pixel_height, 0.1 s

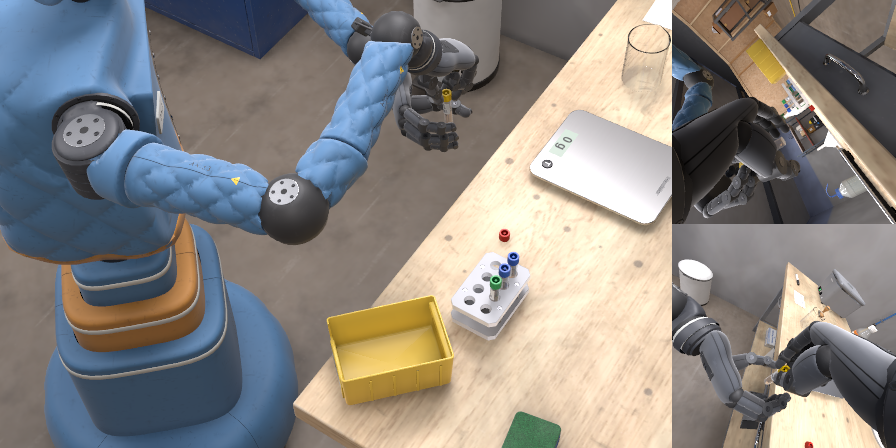R 79 1264 1256, 0 100 0, 79 0 62, 6, tips 17 36 123, 24 56 124, 6 60 124, -14 43 56. L 98 1332 1251, 92 0 -38, 38 0 92, 49, tips 17 -17 124, 27 -80 125, 6 -83 125, -16 -84 121. Camera 1409, -6 78 62, 100 7 0

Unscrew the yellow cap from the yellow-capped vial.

R443092145500500500494t503527489i499486494m500480488r500500500 L446123076500500500486t500495500i499507500m500511500r501511500
